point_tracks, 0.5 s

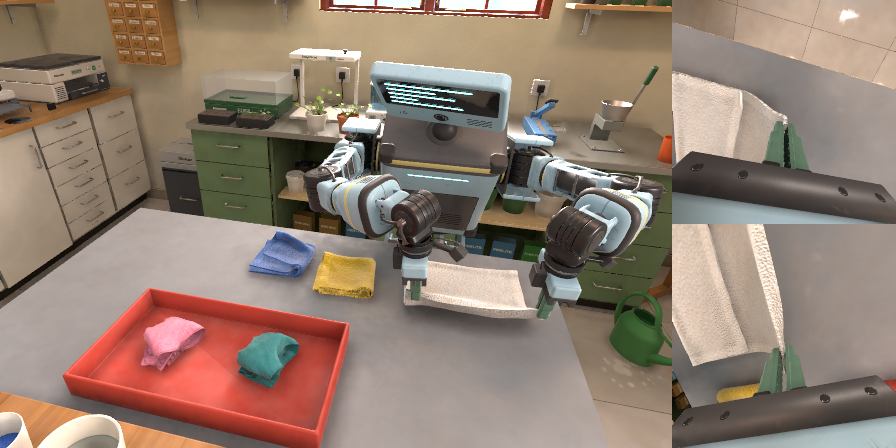R 173 147 891, 12 81 58, -21 59 -78, 7. L 426 179 851, 1 80 60, -18 60 -78, 4. Base. Camera 1476, 2 -86 -50
0: (414.7, 248.4, 0.821)
1: (415.2, 286.9, 0.901)
2: (414.5, 295.7, 0.881)
10: (559.7, 266.9, 0.779)
11: (542.7, 314.0, 0.842)
12: (540.3, 305.2, 0.860)
base: (0.000, 0.000, 0.000)

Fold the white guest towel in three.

0: (412.0, 218.9, 0.861)
1: (416.8, 260.2, 0.934)
2: (416.2, 268.0, 0.912)
10: (556.9, 235.0, 0.814)
11: (541.2, 283.7, 0.873)
12: (539.0, 276.6, 0.891)
